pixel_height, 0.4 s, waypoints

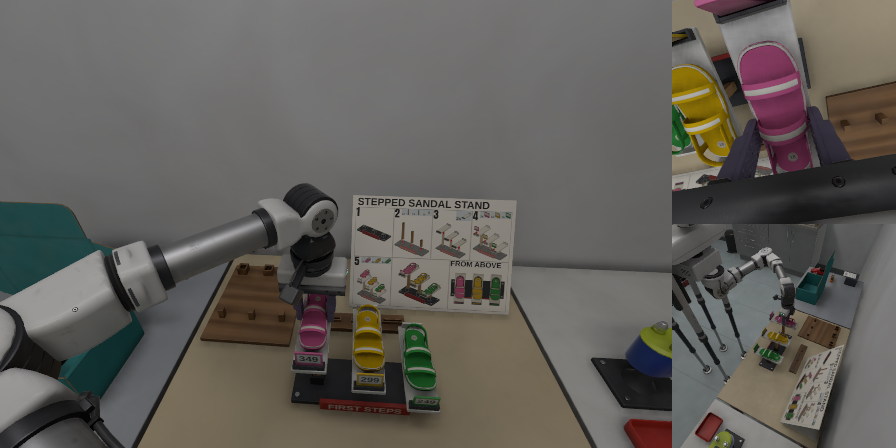R -38 466 401, 0 100 1, -100 0 8, 46. Base. Camera 672, 0 56 83, 100 0 0

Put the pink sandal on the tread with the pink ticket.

R314312206500500500530
